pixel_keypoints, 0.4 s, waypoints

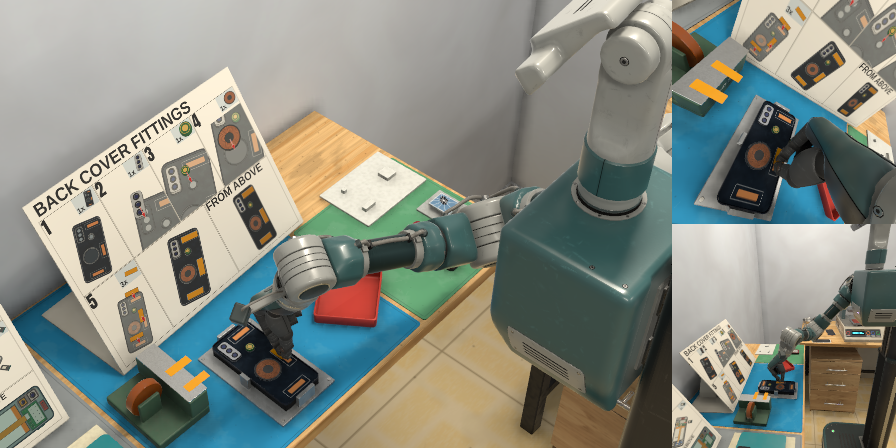R -81 187 1596, 18 81 55, -60 -36 72, 0, tips 15 39 124, 17 50 125, 6 44 68, -10 41 61, -21 40 55. Base. Camera 1294, -1 -71 -70

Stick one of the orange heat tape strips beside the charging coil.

R428593502t500504499i500497499m500500500r500500500l500499500 B500500500
